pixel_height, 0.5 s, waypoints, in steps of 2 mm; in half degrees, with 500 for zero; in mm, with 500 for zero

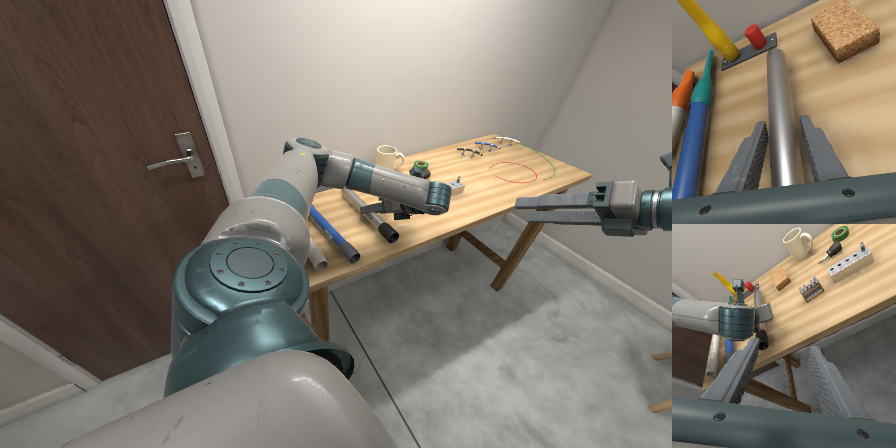R 423 360 466, -55 52 66, 76 63 14, 62. L 112 546 712, -54 60 60, 84 31 44, 42. Camera 1396, 0 65 76, 100 0 0

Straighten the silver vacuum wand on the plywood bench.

R529209518 L367209425536499434500
